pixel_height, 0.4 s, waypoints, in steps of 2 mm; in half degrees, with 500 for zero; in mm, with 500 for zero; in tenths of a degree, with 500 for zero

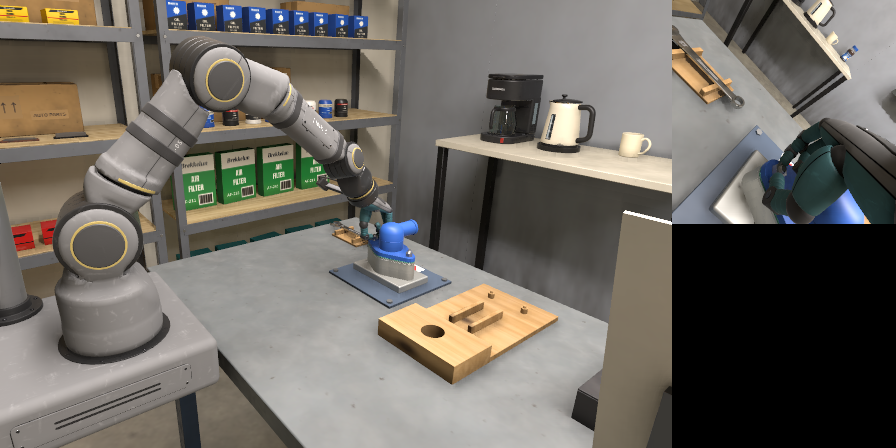R 92 374 937, -1 100 0, 80 1 61, 5, tips 15 26 90, 16 50 92, 6 37 63. Base. Camera 1266, 1 34 94, 100 -2 0

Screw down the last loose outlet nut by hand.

R374239446500500500503t492498500i508502500m500500499
